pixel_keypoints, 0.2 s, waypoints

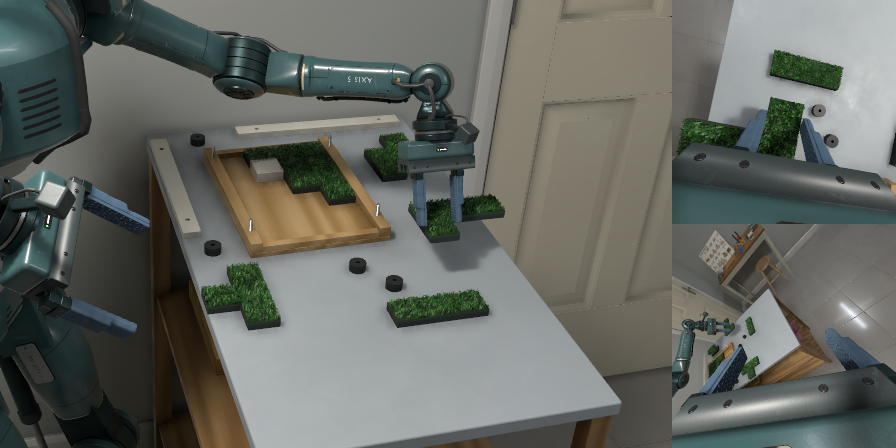R -204 49 1095, 71 40 58, -1 82 -57, 110. L 162 -12 1749, 6 99 14, -95 10 -29, 47. Base. Camera 1001, 7 -85 -53

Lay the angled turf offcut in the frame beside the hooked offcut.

R186500500 L598373500585490501618484499 B503492546
